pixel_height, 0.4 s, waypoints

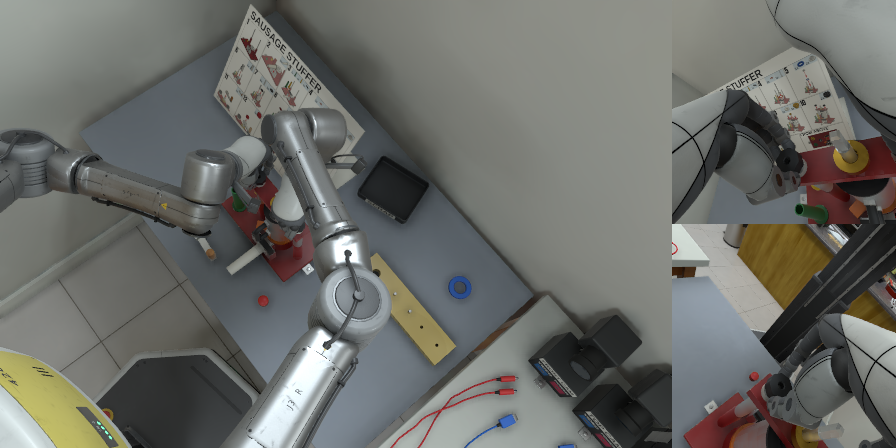R -7 1078 348, 0 100 -1, -47 -1 -88, 12, tips 15 31 134, 17 70 135, 7 48 68, -12 47 60. L -91 1079 450, 0 100 0, -48 0 -87, 21, tips 16 -32 134, 25 -70 135, 7 -67 134, -11 -47 60. Base. Camera 1340, 6 95 31, 100 -7 0

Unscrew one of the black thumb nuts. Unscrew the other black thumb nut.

R298223263500513499502t500499500i501501500m500500500r500500500 L259176261500511499502t500501500i500499500m500499500r500500500 B500500500
